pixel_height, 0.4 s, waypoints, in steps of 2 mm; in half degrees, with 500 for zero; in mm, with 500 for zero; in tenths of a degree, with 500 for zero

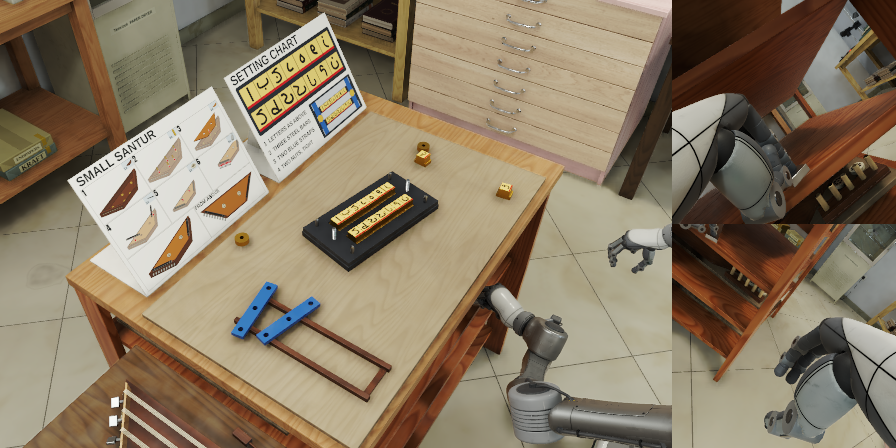R 806 1337 1206, -8 100 4, -86 -9 50, 41, tips 14 23 134, 26 79 135, 7 80 135, -11 43 71. L 390 1366 1108, -44 72 55, 44 70 -56, 0, tips 22 -48 87, 19 -51 134, 7 -47 81, -11 -43 72. Base. Camera 1843, 0 70 72, 100 0 0

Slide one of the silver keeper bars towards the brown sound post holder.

R624264253501499500500t500500500i500500500m500499500r500500500 L481299237500500500500t500499500i501505499m500500500r500500500 B499500500
